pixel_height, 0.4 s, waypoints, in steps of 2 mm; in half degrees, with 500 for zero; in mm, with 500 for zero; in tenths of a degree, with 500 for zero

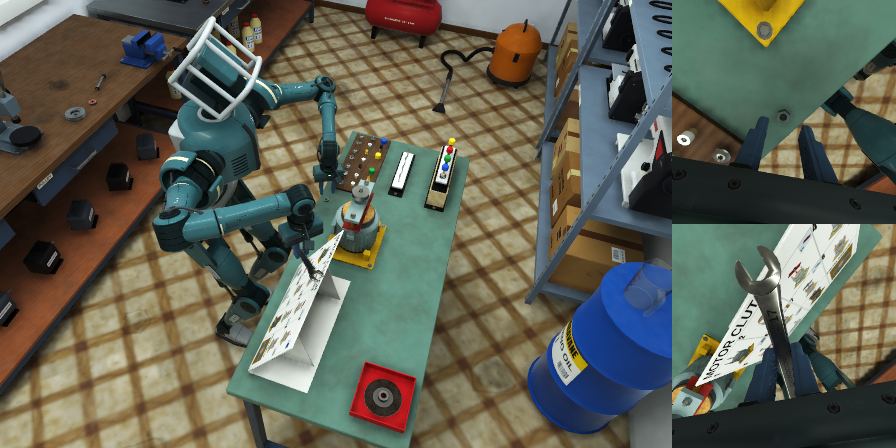R -53 1050 799, -1 100 0, -87 0 -50, 17. L 21 1328 1315, -1 100 0, -98 -1 -21, 35. Base. Camera 2150, 3 76 65, 100 -4 0

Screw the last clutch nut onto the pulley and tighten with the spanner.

R300250550500500500483 L326190408500500500500 B500500500
